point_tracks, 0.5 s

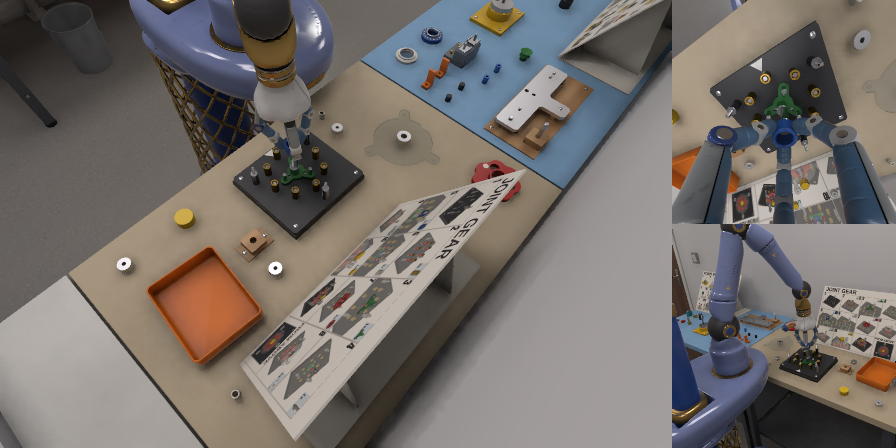R -81 -145 705, 4 52 85, 98 15 -14, 22, tips 0 -18 146, 17 9 145, -17 10 145. Base. Camera 1517, 3 -47 -88
0: (279.4, 90.2, 0.602)
1: (279.4, 142.2, 0.708)
2: (301.5, 145.0, 0.702)
3: (0.000, -0.018, 0.146)
4: (0.017, 0.009, 0.145)
5: (-0.017, 0.010, 0.145)
base: (0.000, 0.000, 0.000)

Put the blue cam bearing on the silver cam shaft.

0: (282.8, 94.2, 0.611)
1: (284.2, 145.2, 0.715)
2: (298.5, 147.3, 0.712)
3: (0.000, -0.001, 0.137)
4: (-0.005, -0.003, 0.132)
5: (0.005, -0.003, 0.132)
